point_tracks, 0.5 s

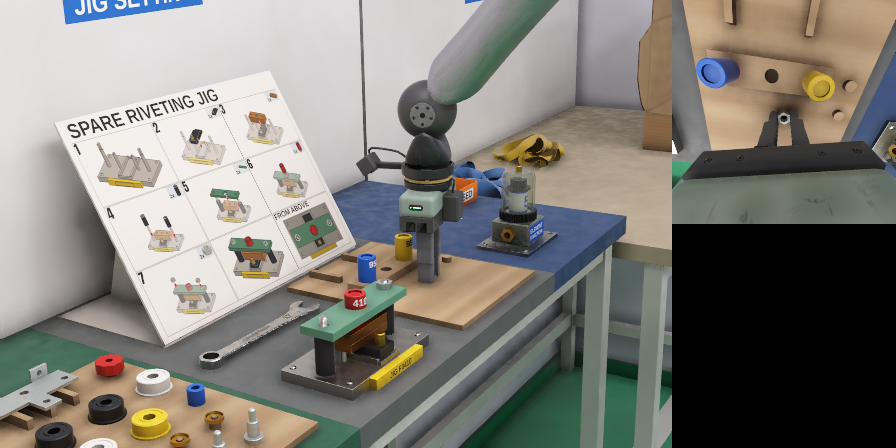R 127 64 1343, 4 95 31, 37 -30 88, 16. Camera 495, -4 -95 -30
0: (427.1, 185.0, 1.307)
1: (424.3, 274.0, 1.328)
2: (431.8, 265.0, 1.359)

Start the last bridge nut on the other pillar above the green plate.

0: (421.6, 155.0, 1.280)
1: (422.7, 244.5, 1.307)
2: (424.1, 239.6, 1.325)
